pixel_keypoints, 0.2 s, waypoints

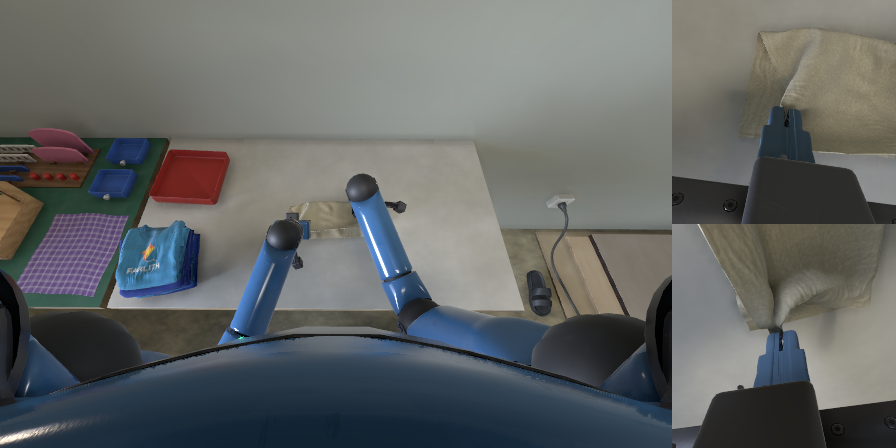R 114 -10 859, 24 32 92, 0 -94 33, 2. L -118 5 847, 0 -11 99, 100 0 0, 2. Base. Camera 813, 0 -47 -88

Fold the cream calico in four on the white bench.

R529474517536505510534491515 L456519515466507512456507512 B500500500
